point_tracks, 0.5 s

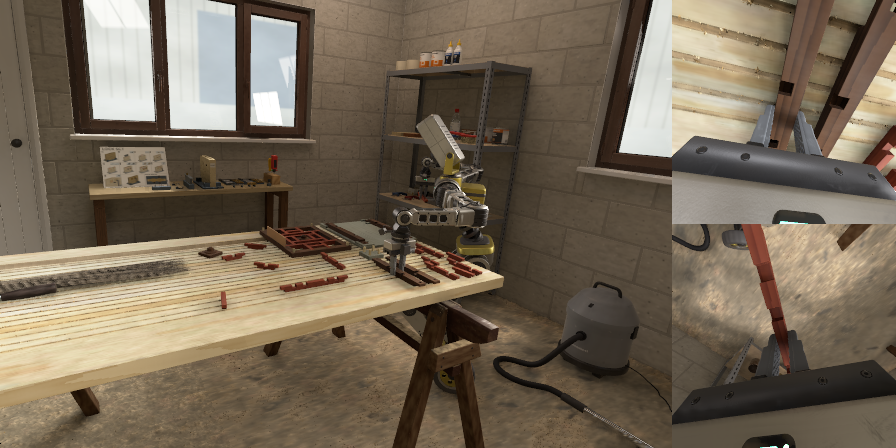R 524 -165 2522, -6 97 25, -100 -6 0, 13. L 226 174 1545, -6 97 25, 86 -8 50, 28. Base. Camera 1312, 6 -97 -25
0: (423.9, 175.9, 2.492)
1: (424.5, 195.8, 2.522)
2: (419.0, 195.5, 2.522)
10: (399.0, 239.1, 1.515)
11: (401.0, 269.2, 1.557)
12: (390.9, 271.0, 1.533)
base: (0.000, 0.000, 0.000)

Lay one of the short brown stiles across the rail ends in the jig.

0: (423.9, 175.9, 2.492)
1: (423.4, 195.7, 2.522)
2: (420.1, 195.5, 2.522)
10: (398.4, 224.4, 1.520)
11: (397.3, 255.2, 1.556)
12: (393.3, 256.0, 1.545)
base: (0.000, 0.000, -0.001)
